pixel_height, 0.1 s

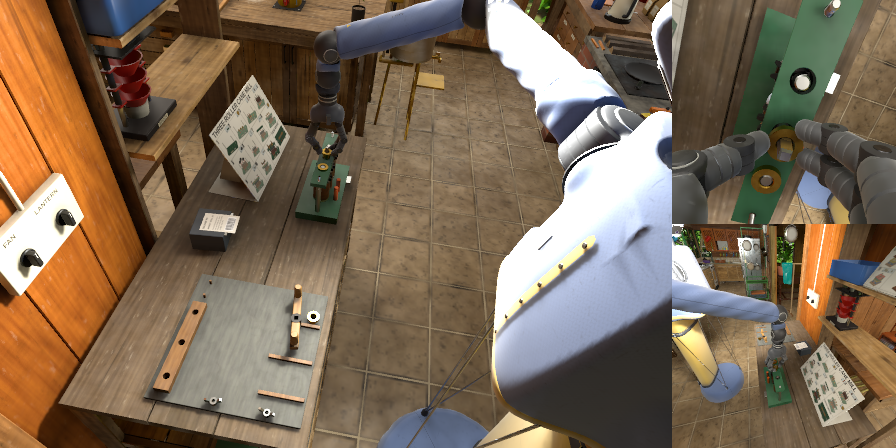R 33 907 1211, 4 100 -6, 99 -4 10, 24, tips 0 -25 176, 15 20 177, -15 23 178. Base. Camera 1116, 5 73 69, 100 -7 0

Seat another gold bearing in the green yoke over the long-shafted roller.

R326149204500500500485t500519492i500488496m500482494 B500500500
